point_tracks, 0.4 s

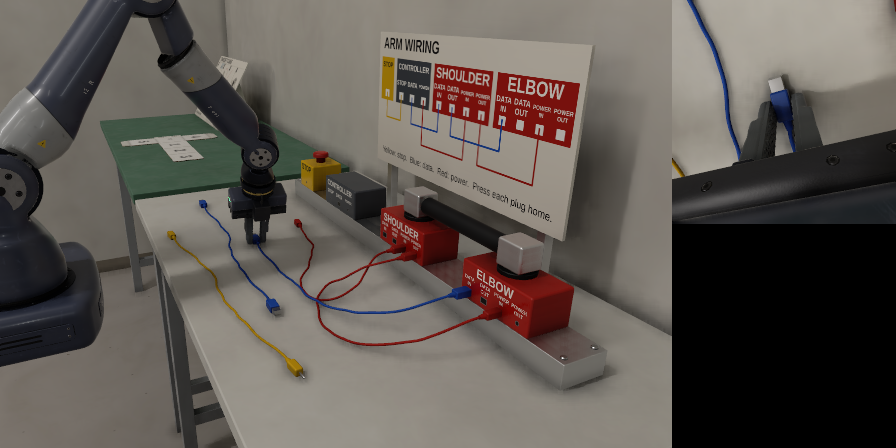R -171 27 1194, -12 77 63, 94 -12 33, 18. Base. Camera 467, 0 -93 -36
0: (256.7, 190.1, 1.119)
1: (246.2, 236.6, 1.188)
2: (263.8, 234.3, 1.200)
base: (0.000, 0.000, 0.000)

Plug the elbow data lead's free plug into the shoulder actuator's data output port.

0: (257.0, 187.2, 1.116)
1: (250.6, 233.5, 1.188)
2: (259.9, 232.3, 1.194)
base: (0.000, 0.000, 0.001)
